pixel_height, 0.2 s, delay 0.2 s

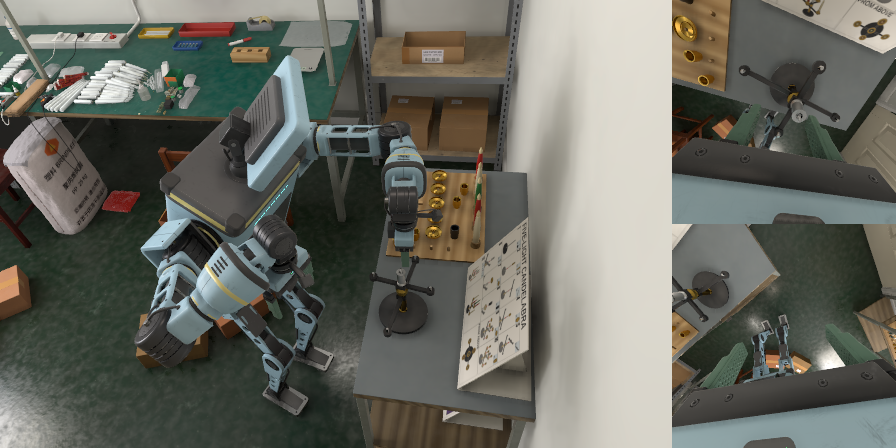R -227 1032 734, 0 100 0, -58 0 -82, 110. L 50 1183 956, 1 100 0, -13 0 -99, 63. Base. Camera 1445, -9 73 67, 99 12 0

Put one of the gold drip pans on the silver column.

R293293413500500500500 L416237225500481501507
